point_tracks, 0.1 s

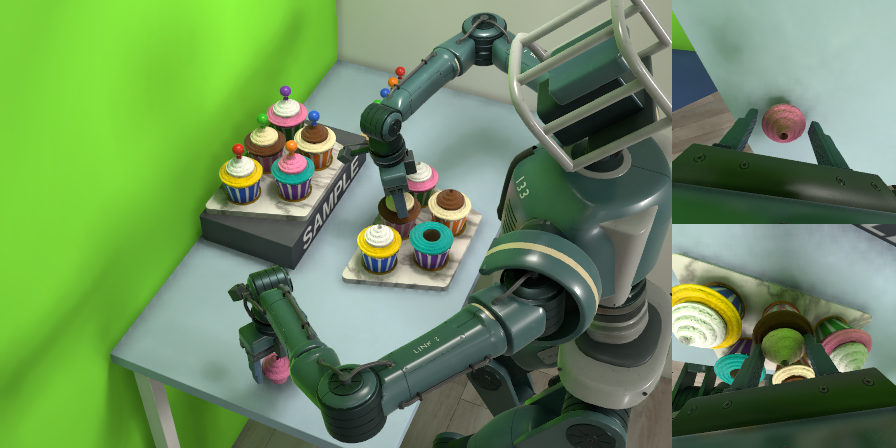R 127 -47 1835, 22 66 71, -9 -72 69, 55. L -104 249 1632, 2 70 71, 83 -41 38, 71. Base. Camera 1381, -2 -70 -72
0: (388.3, 156.1, 1.750)
1: (401.7, 212.6, 1.810)
2: (396.6, 186.4, 1.861)
10: (271.8, 321.5, 1.546)
11: (298.2, 352.0, 1.649)
12: (254.1, 376.2, 1.614)
base: (0.000, 0.000, 0.000)

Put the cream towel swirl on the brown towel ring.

0: (388.2, 156.2, 1.750)
1: (402.2, 215.6, 1.804)
2: (396.1, 183.8, 1.867)
10: (271.8, 321.5, 1.546)
11: (293.9, 354.3, 1.646)
12: (258.5, 373.7, 1.618)
